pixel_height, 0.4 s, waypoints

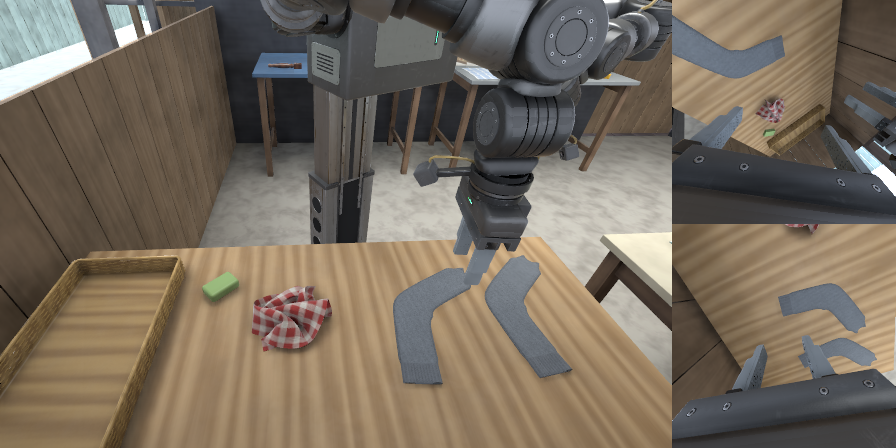R 200 335 354, 0 100 2, 4 -2 100, 50. L 285 325 540, -51 79 -35, -39 -58 -72, 110. Base. Camera 683, 2 61 79, 100 -3 0

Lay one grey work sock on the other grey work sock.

R466260348 L487177343514534457500 B500500500
